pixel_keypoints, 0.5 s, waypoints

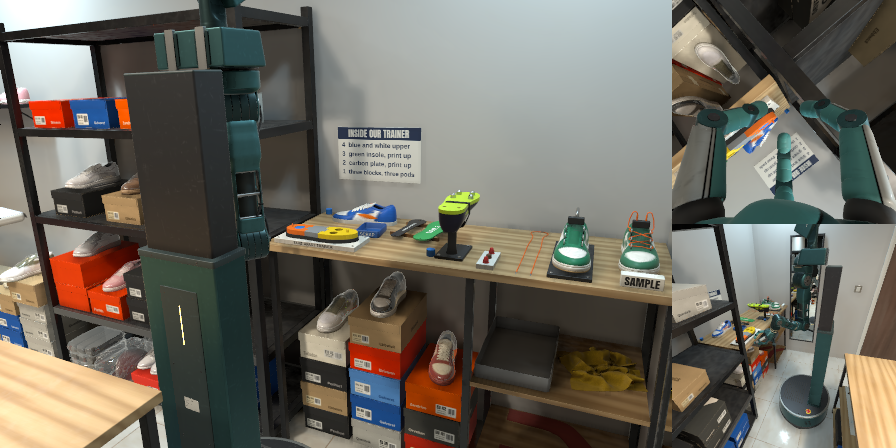R -289 16 1723, 13 25 96, -19 -94 27, 45, tips 0 -31 153, 27 15 152, -26 15 152. Base. Camera 559, -3 -96 -27

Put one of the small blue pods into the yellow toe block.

R438492501454529488460498492t500500500i500500500m500500500 B500500500
